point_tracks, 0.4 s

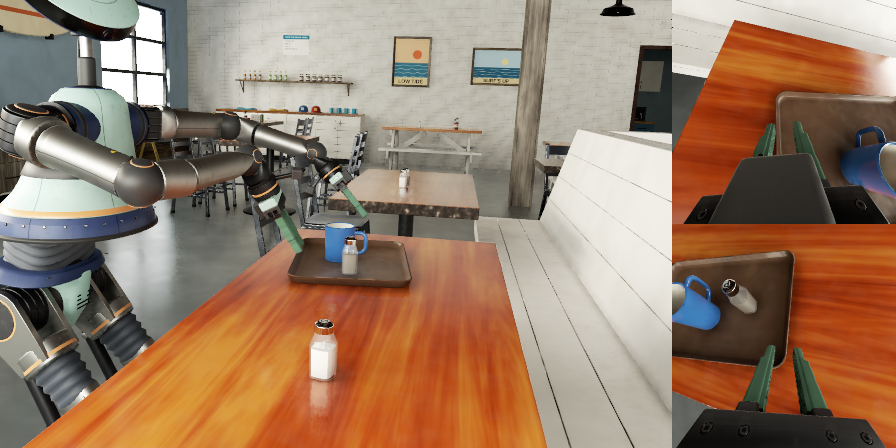R -89 46 1428, 45 82 36, -4 42 -90, 26. L 81 -32 1830, 62 78 -4, -3 -3 -100, 25. Camera 439, 3 -98 -20
0: (271.2, 200.1, 1.385)
1: (297.7, 238.7, 1.448)
2: (295.7, 247.6, 1.407)
10: (337.1, 180.5, 1.836)
11: (362.3, 211.8, 1.808)
12: (362.1, 212.5, 1.853)

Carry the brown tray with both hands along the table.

0: (262.3, 179.6, 1.369)
1: (289.4, 219.7, 1.433)
2: (287.1, 228.1, 1.392)
10: (330.6, 165.0, 1.823)
11: (355.7, 196.3, 1.795)
12: (355.7, 197.5, 1.840)
